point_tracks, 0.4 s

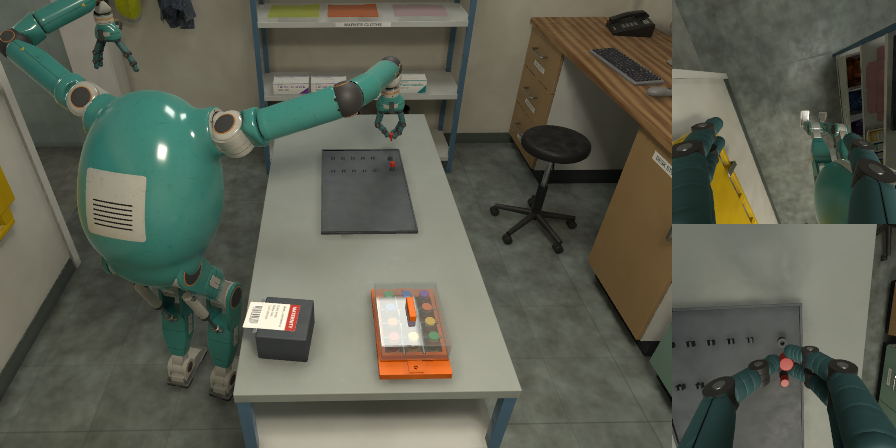R 186 -309 1744, 8 74 67, 100 -8 -3, 5, tips 0 -12 145, 12 8 146, -12 11 147. L -766 -553 1796, 0 80 61, 96 16 -21, 126, tips 0 75 145, 12 -74 147, -12 -74 147. Base. Camera 1772, 0 -80 -61
0: (389.4, 100.1, 1.664)
1: (386.1, 132.2, 1.745)
2: (393.4, 131.6, 1.744)
3: (0.000, -0.012, 0.145)
4: (0.012, 0.008, 0.146)
5: (-0.012, 0.011, 0.147)
10: (106.1, 29.5, 1.723)
11: (133.9, 66.6, 1.780)
12: (97.4, 62.7, 1.811)
13: (0.000, 0.075, 0.145)
14: (0.012, -0.074, 0.147)
15: (-0.012, -0.074, 0.147)
base: (0.000, 0.000, 0.000)

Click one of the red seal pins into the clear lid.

0: (389.8, 92.1, 1.647)
1: (387.2, 124.9, 1.727)
2: (393.2, 124.4, 1.726)
3: (0.000, -0.003, 0.141)
4: (0.012, 0.002, 0.144)
5: (-0.012, 0.001, 0.143)
